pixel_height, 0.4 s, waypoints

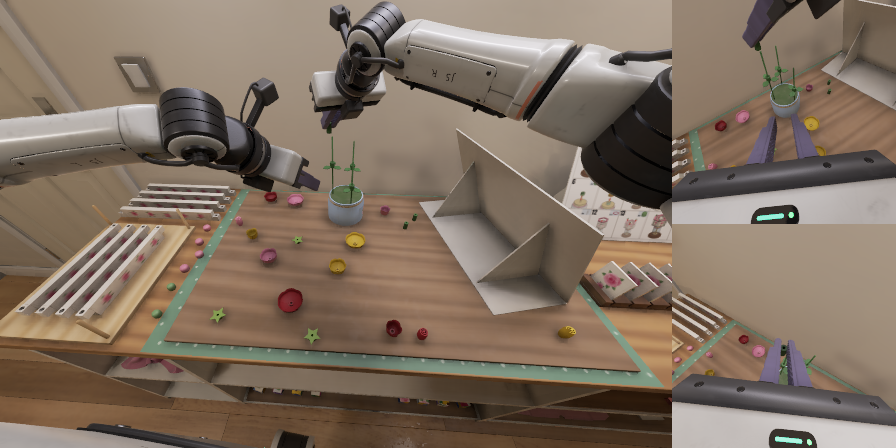R -17 198 563, -27 65 71, 94 0 35, 11. L -63 274 416, 36 69 63, 87 -1 -49, 27. Base. Camera 520, 0 69 72, 100 0 0

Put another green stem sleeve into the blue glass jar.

R332122314501503500496 L354200188503509498500 B500500500
